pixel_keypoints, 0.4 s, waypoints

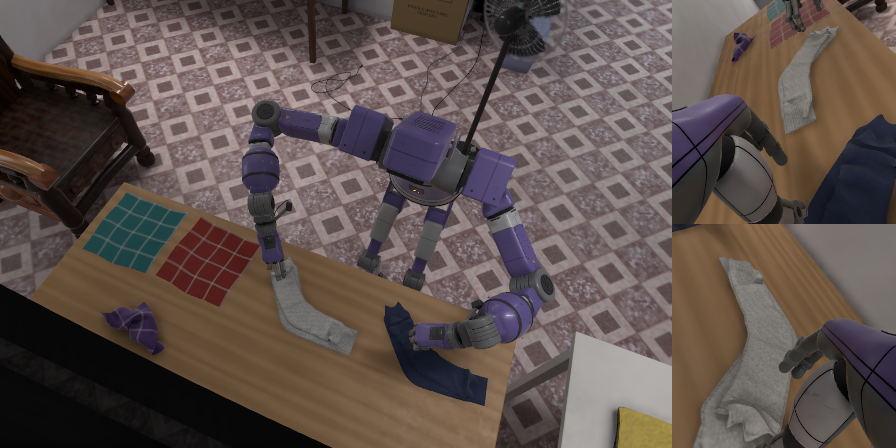R -186 127 1448, -1 53 85, 23 82 -51, 73, tips 15 5 125, 23 92 126, 6 94 125, -10 41 66. L 242 324 1236, -1 52 85, 98 16 -8, 24, tips 15 -19 124, 15 -74 125, 7 -43 74, -10 -40 66. Base. Camera 2184, 1 -52 -86

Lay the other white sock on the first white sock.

R443529513445544508448571514t500509500i500488499m500487500r500500500 L595652500593675500580671500t500500500i500500500m500500500r500500500 B500500500
